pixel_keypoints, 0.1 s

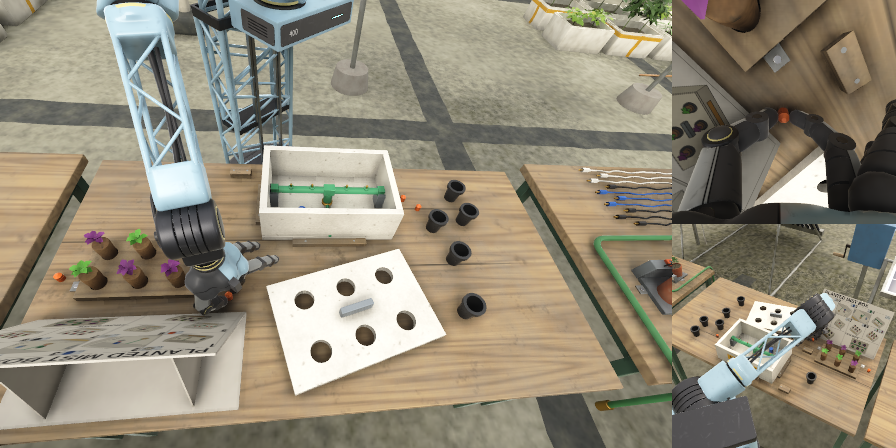R -247 158 706, -10 54 83, 58 -65 49, 14, tips 0 -20 176, 30 125 157, 0 17 179, -30 125 157. Camera 716, 12 -58 -81

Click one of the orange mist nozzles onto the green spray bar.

R380569500388607504395596495t500510496i500498503m500485493r500497503
